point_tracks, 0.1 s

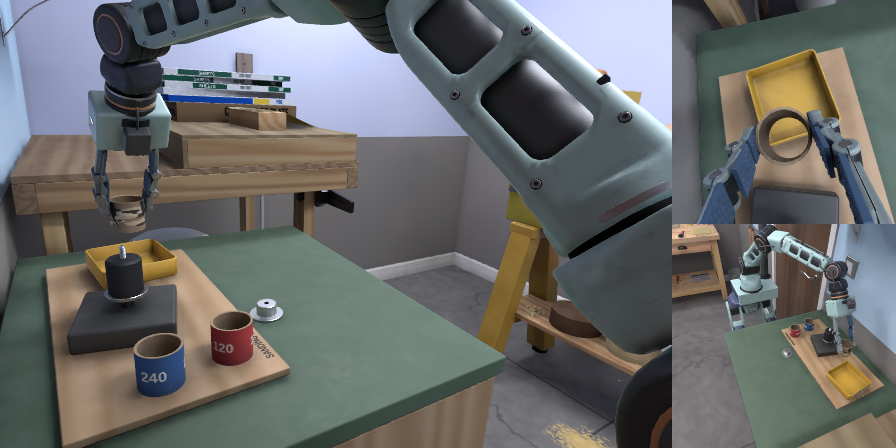R -343 -40 707, -34 70 63, 80 -13 58, 51. Base. Camera 347, 5 -96 -28
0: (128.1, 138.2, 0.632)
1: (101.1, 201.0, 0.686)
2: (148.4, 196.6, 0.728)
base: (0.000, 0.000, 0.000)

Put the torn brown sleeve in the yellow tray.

0: (129.4, 150.6, 0.676)
1: (105.7, 207.8, 0.734)
2: (149.0, 203.7, 0.772)
